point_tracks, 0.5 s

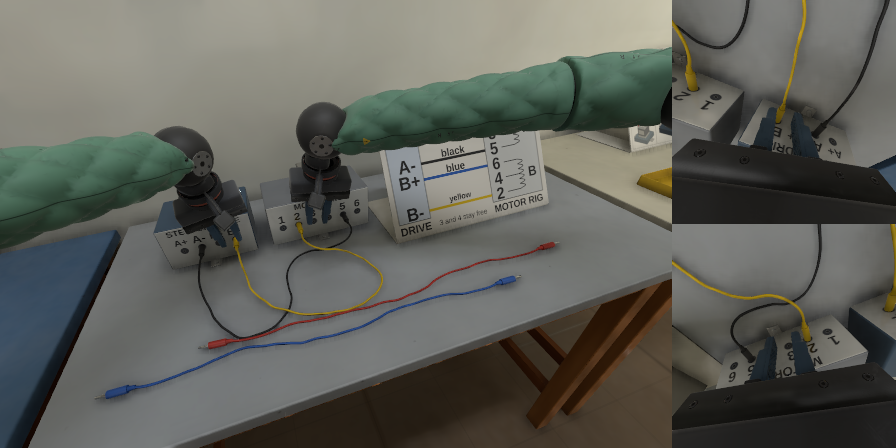R -40 -14 640, -10 65 76, -98 7 -19, 22. L -217 27 612, 6 61 79, -90 38 -22, 22. Camera 444, -7 -81 -58
0: (319.4, 172.8, 0.550)
1: (325.7, 215.6, 0.644)
2: (306.4, 217.0, 0.637)
10: (204.7, 196.3, 0.518)
11: (218.5, 240.5, 0.608)
12: (238.4, 232.5, 0.617)

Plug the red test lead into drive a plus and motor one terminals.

0: (384.1, 172.3, 0.513)
1: (390.5, 218.8, 0.602)
2: (370.0, 215.7, 0.610)
10: (204.5, 206.1, 0.474)
11: (211.1, 256.9, 0.553)
12: (230.2, 244.0, 0.575)
